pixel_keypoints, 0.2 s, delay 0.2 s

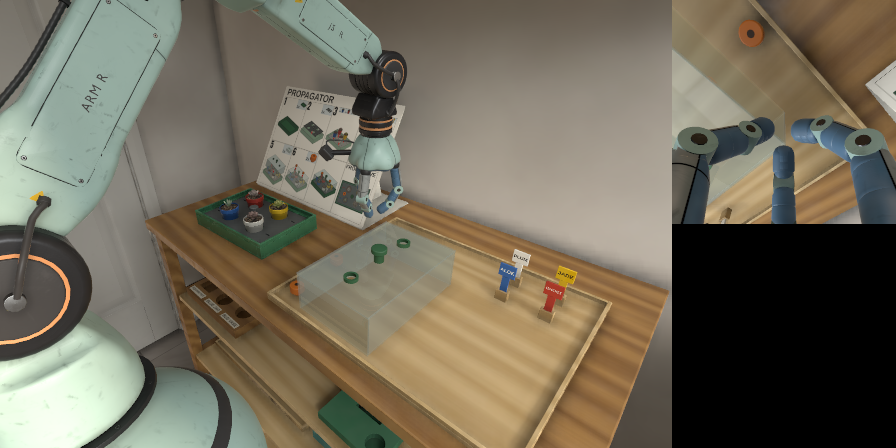R 73 -33 775, 1 87 49, 48 -44 76, 16, tips 0 -17 146, 13 8 145, -14 8 145. Base. Camera 474, -3 -87 -49

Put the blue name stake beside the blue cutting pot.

R585400433576498435585485440t500499501i503502502m498501501 B500500500
